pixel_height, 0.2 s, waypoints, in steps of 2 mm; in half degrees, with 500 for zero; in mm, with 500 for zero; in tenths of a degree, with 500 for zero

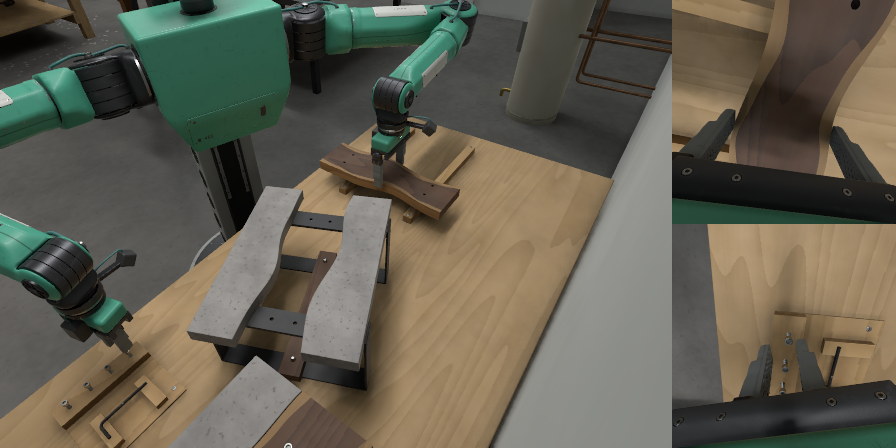R -434 652 392, 0 100 0, 93 0 -38, 26. L 101 642 855, 0 100 0, -57 0 -82, 102. Base. Camera 1471, -4 69 72, 100 5 0

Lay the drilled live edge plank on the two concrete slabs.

R116341409 L388167418500500500490 B500500500
